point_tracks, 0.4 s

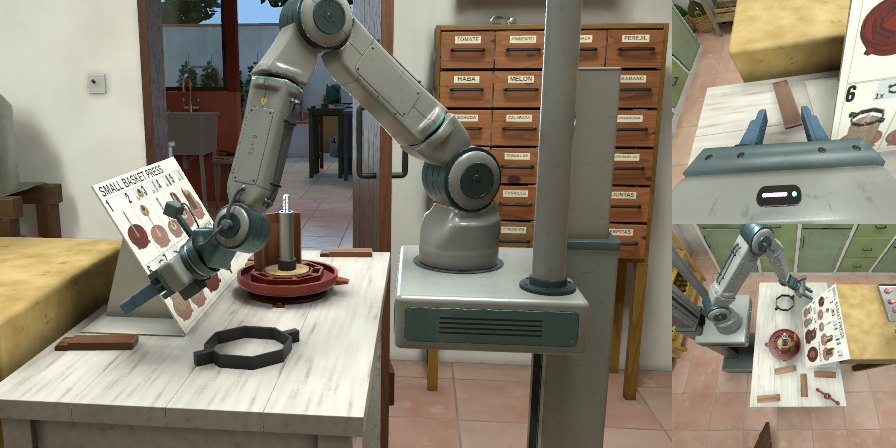R -325 124 1183, -80 52 28, 19 -22 96, 49. Base. Camera 456, 0 -98 -21
0: (191.2, 261.6, 1.149)
1: (126.6, 305.8, 1.150)
2: (145.6, 292.2, 1.216)
base: (0.000, 0.000, 0.000)

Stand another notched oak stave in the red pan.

0: (190.9, 274.4, 1.154)
1: (123.6, 315.3, 1.151)
2: (141.7, 301.3, 1.217)
